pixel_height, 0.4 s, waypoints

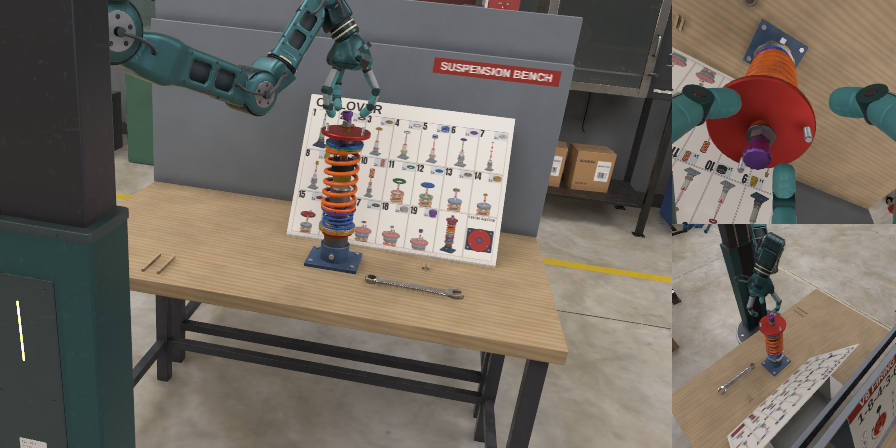R 46 296 1421, 0 100 0, -98 0 18, 69, tips 0 -42 151, 37 22 150, -38 22 151. Base. Camera 692, 3 37 93, 100 -9 0

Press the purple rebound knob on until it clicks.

R343109396499500501501t500499500i500500500m500500500 B500500500
